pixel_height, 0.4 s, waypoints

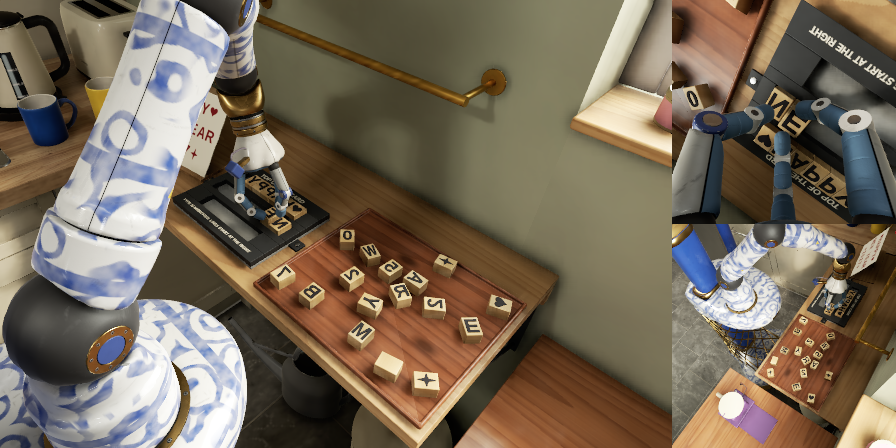R -92 553 682, 23 94 -24, -68 33 65, 28, tips 0 -20 145, 21 10 146, -21 10 146. Base. Camera 605, 3 65 76, 100 -4 0

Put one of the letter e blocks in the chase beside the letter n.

R273212044500500500485t500500500i493499498m506499498 B500500500
